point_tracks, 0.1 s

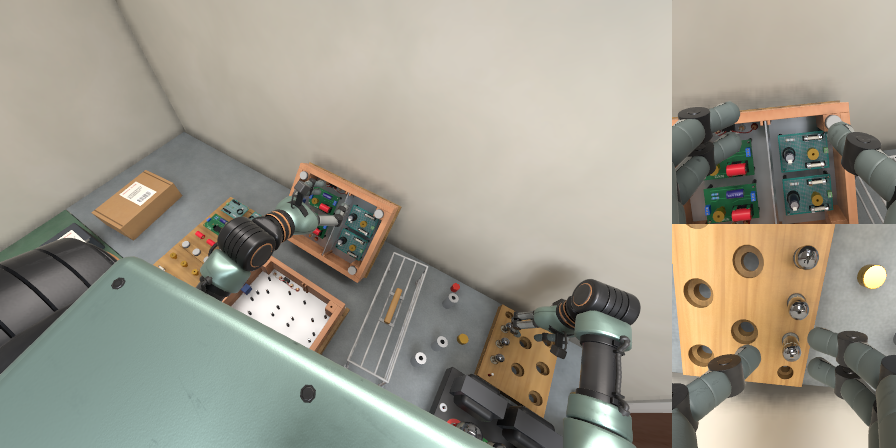R 490 277 703, -1 56 83, -91 -34 23, 31, tips 0 -25 146, 12 24 146, -12 24 147. L -15 -59 630, 57 -39 72, 76 59 -28, 59, tips 0 39 146, 12 -37 147, -12 -37 147. Base. Camera 1681, 0 -56 -83
0: (560.3, 319.2, 0.604)
1: (539.1, 336.6, 0.697)
2: (517.4, 327.9, 0.709)
3: (0.000, -0.025, 0.146)
4: (0.012, 0.024, 0.146)
5: (-0.012, 0.024, 0.147)
10: (292.7, 216.8, 0.543)
11: (341.8, 206.9, 0.619)
12: (315.7, 187.4, 0.641)
13: (0.000, 0.039, 0.146)
14: (0.012, -0.037, 0.147)
15: (-0.012, -0.037, 0.147)
base: (0.000, 0.000, 0.000)

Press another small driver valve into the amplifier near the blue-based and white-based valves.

0: (551.5, 310.2, 0.639)
1: (532.6, 327.8, 0.732)
2: (512.0, 319.7, 0.744)
4: (0.012, 0.023, 0.147)
10: (292.8, 216.8, 0.543)
11: (342.0, 207.0, 0.619)
12: (315.7, 187.3, 0.641)
14: (0.012, -0.038, 0.147)
15: (-0.012, -0.038, 0.147)
